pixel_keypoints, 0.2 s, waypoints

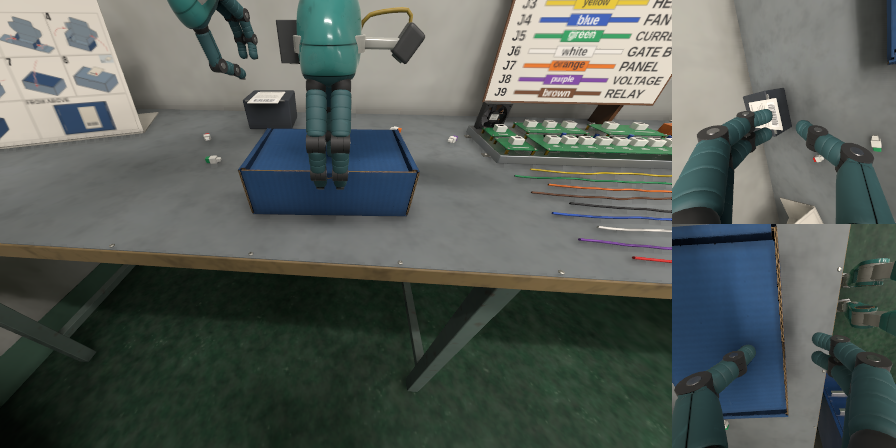R -6 -80 284, 0 74 67, -3 67 -74, 62, tips 0 -41 145, 12 39 146, -12 39 146. L -172 -302 413, 20 16 97, -25 96 -11, 25, tips 0 22 145, 12 -21 147, -12 -21 147. Base. Head 0 42. Camera 1022, 0 -74 -67

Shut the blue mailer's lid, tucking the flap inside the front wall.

R495154415498352434496387447t500506500i500493500m500493500 L352142496403270498410238498t500499500i500501500m500500500 B500500500 E500500
